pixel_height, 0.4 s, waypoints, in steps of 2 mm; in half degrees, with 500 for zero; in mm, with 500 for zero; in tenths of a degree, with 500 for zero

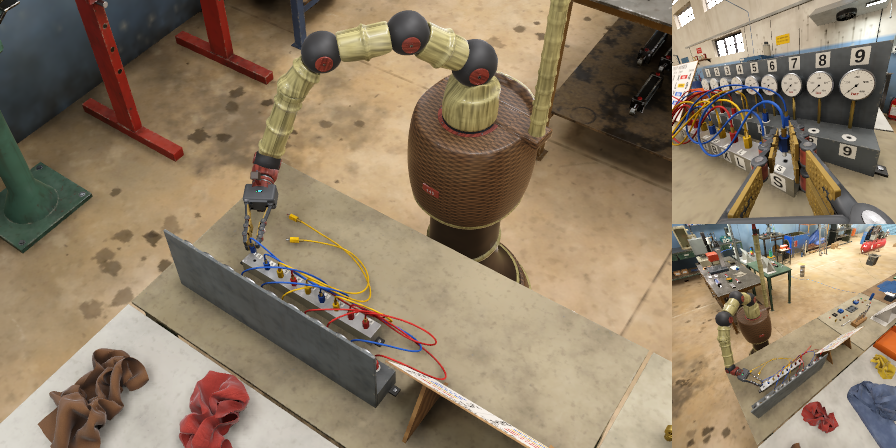R -325 1690 1395, -10 13 -99, -99 2 11, 17. Base. Camera 1792, -4 76 65, 100 6 0

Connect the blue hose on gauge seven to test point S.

R252244047499502500483 B500500500
